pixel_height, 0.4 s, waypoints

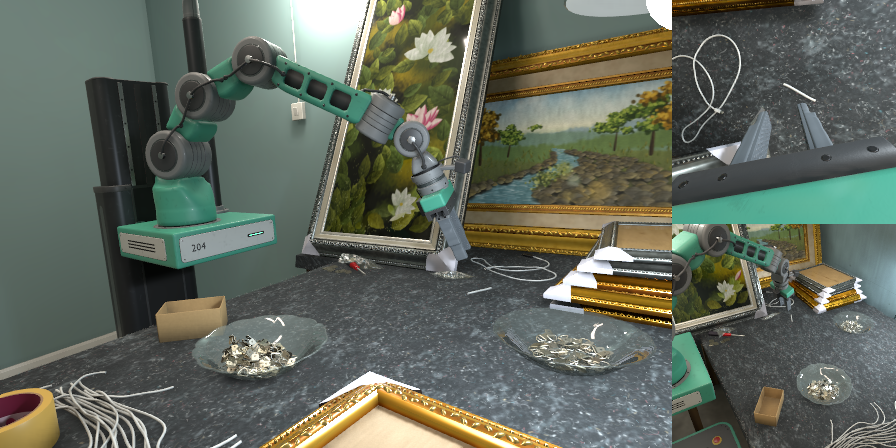R 257 215 900, 38 92 2, -41 18 -89, 38. Camera 304, -1 16 99, 100 7 0

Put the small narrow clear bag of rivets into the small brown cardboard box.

R457254061508498503500
